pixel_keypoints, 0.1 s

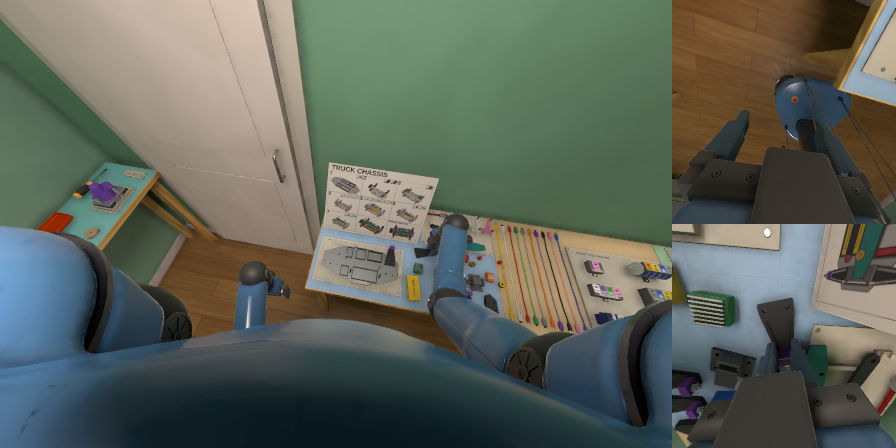R 407 113 952, 0 50 87, -6 -87 50, 21. L -224 247 806, 0 49 87, 99 9 -5, 94. Base. Camera 1727, 0 -50 -87

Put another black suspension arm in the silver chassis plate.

R606518487595540494594534484 L428588500 B500500500
